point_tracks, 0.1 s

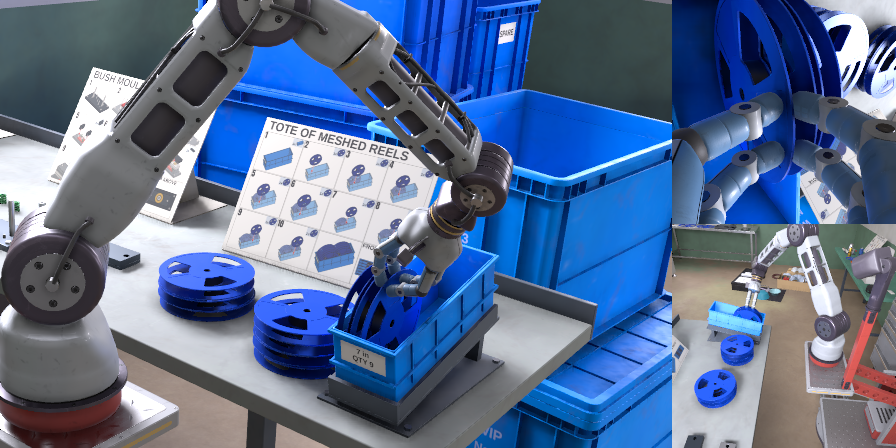R 90 84 1502, -42 57 71, -70 -70 15, 3, tips 18 -8 145, 18 11 146, -18 11 146, -18 -8 145. Base. Camera 802, 8 -94 -35
0: (433.3, 233.7, 1.418)
1: (400.0, 283.8, 1.501)
2: (389.2, 273.1, 1.504)
3: (0.018, -0.008, 0.145)
4: (0.018, 0.011, 0.146)
5: (-0.018, 0.011, 0.146)
6: (-0.018, -0.008, 0.145)
base: (0.000, 0.000, 0.000)

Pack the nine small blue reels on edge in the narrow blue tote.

0: (434.8, 233.7, 1.415)
1: (402.7, 285.5, 1.498)
2: (386.2, 268.5, 1.502)
3: (0.018, -0.016, 0.146)
4: (0.018, 0.018, 0.146)
5: (-0.018, 0.017, 0.146)
6: (-0.018, -0.017, 0.146)
